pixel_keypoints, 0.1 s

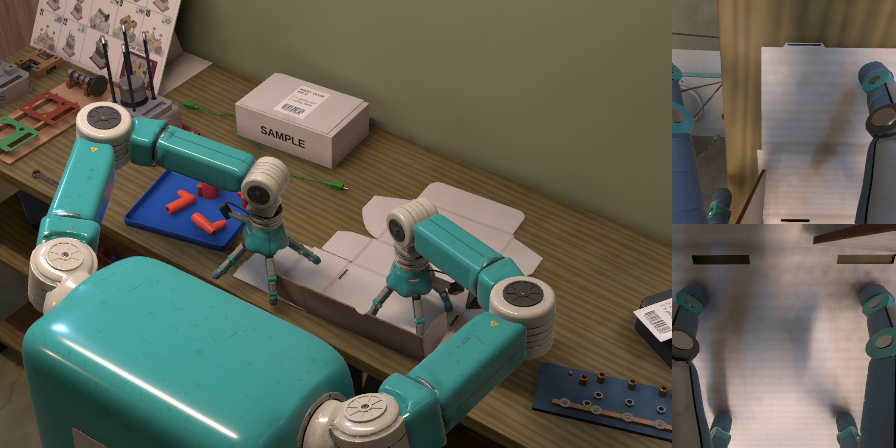R 131 161 1798, 1 76 64, -98 15 -16, 126, tips 0 -73 123, 73 0 123, 0 73 123, -73 0 123. L -130 88 1859, -5 74 67, -23 -66 72, 126, tips 0 72 123, 92 0 112, 0 -73 123, -96 0 108. Base. Camera 1296, -1 -76 -64

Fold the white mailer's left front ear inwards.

R574566505608631504535650505t500505502i491500503m500493503r503500502 L439486513434522511449596512t500500500i504500496m500500500r500500501 B500500500
